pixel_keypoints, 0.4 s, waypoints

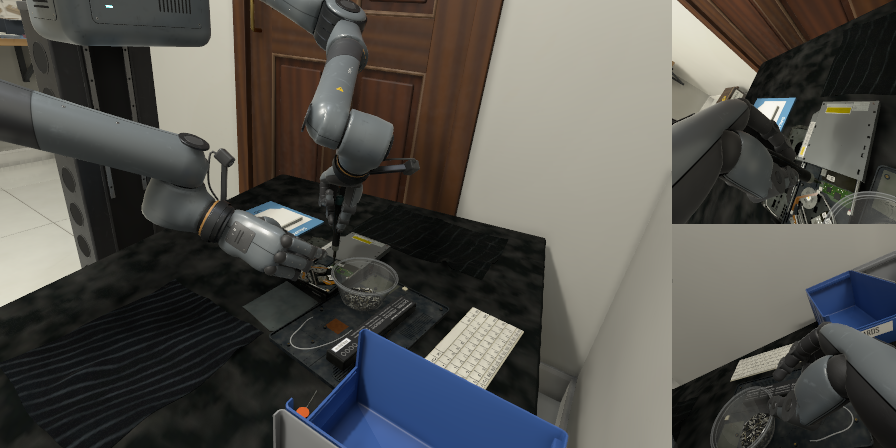R -40 45 640, 69 28 67, 55 39 -73, 8, tips 16 29 123, 25 64 125, 6 44 75, -13 40 67. L 7 -6 792, -14 88 45, 26 47 -84, 8, tips 16 -34 123, 24 -58 124, 6 -59 124, -14 -43 56. Base. Camera 960, 7 -90 -44

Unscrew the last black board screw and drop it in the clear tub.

R411510500470535500479546500t500500501i500499500m500500500r500500500 L512410503503499507501492499t506464482i498519491m500520488r500500500 B500500500
